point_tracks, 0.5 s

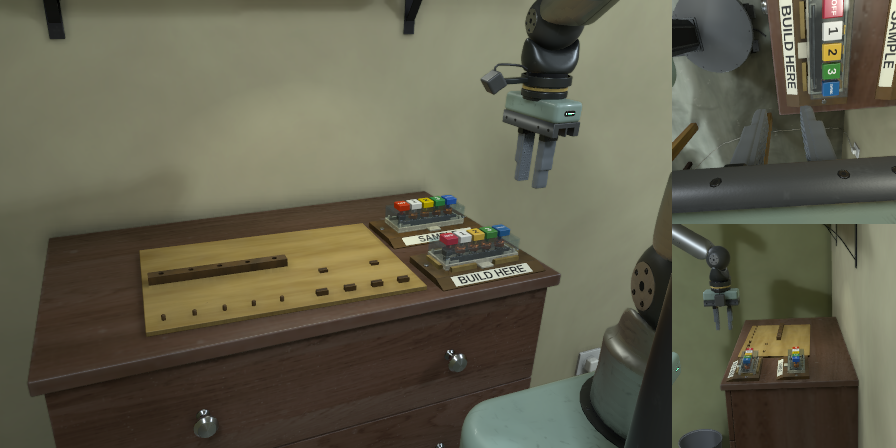R 298 -73 866, -2 92 38, -37 -36 85, 30. Base. Camera 433, 2 -92 -38
0: (542.3, 95.8, 0.820)
1: (541.0, 179.9, 0.845)
2: (519.3, 170.5, 0.887)
base: (0.000, 0.000, 0.000)

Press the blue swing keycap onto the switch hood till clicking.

done
